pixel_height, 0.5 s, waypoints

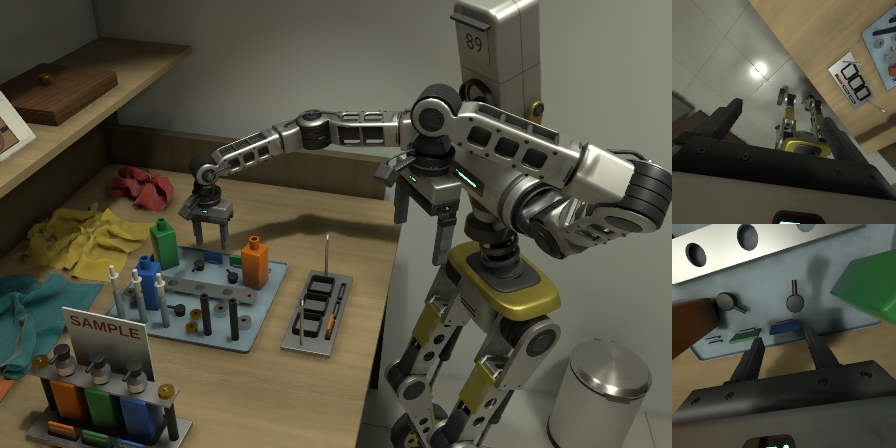R -285 906 1271, 1 100 -1, -97 1 23, 57. L 149 534 782, 0 100 0, -40 0 92, 110. Base. Camera 977, 2 55 83, 100 -4 0

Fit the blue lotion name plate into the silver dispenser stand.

R212254028501498502500 L418235443 B500500500
